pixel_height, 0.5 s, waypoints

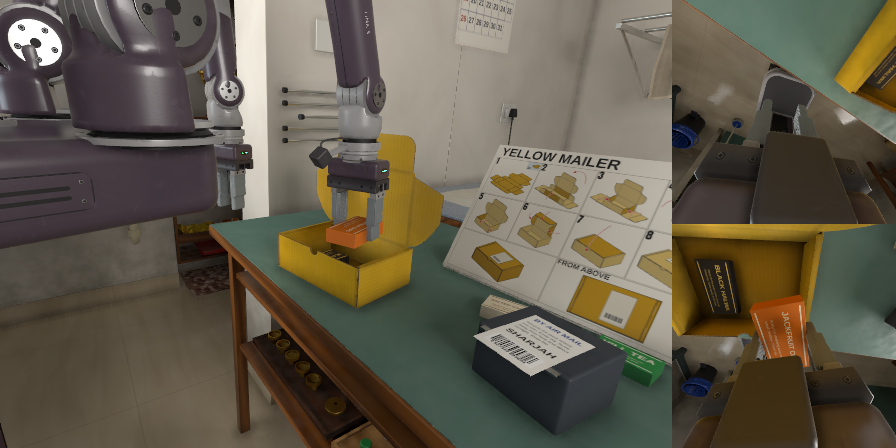R 43 200 619, 1 100 0, 83 -1 -56, 57. L -218 197 770, 1 100 1, 83 0 -55, 34. Base. Camera 328, 1 30 95, 100 -4 0

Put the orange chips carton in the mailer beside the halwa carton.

R355262040501525501498 L230201131500500500500 B500500500
